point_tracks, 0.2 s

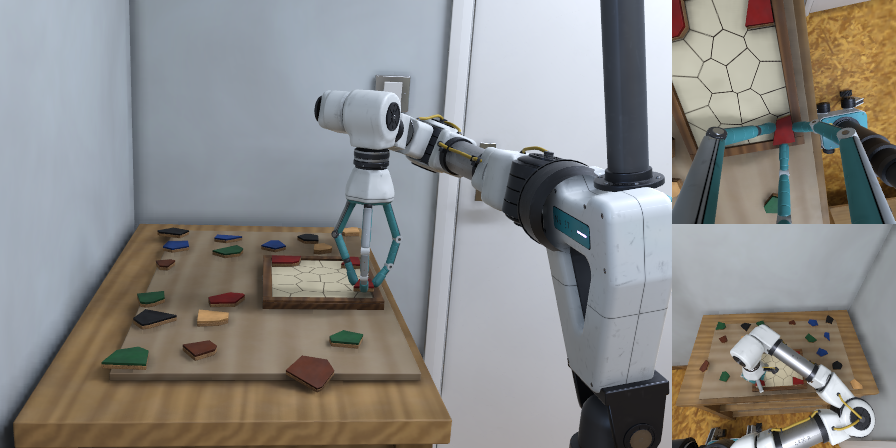R 50 101 1304, -4 97 25, 82 18 -55, 29, tips 0 -21 199, 18 10 199, -18 10 199. Base. Camera 476, 4 -97 -25
0: (367.4, 214.1, 1.274)
1: (352.0, 277.8, 1.317)
2: (375.4, 283.9, 1.291)
3: (0.000, -0.021, 0.199)
4: (0.018, 0.010, 0.199)
5: (-0.018, 0.010, 0.199)
base: (0.000, 0.000, 0.000)

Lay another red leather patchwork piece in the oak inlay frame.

0: (366.3, 216.5, 1.275)
1: (354.4, 281.0, 1.314)
2: (370.7, 285.3, 1.296)
3: (0.000, -0.017, 0.199)
4: (0.013, 0.007, 0.198)
5: (-0.013, 0.008, 0.198)
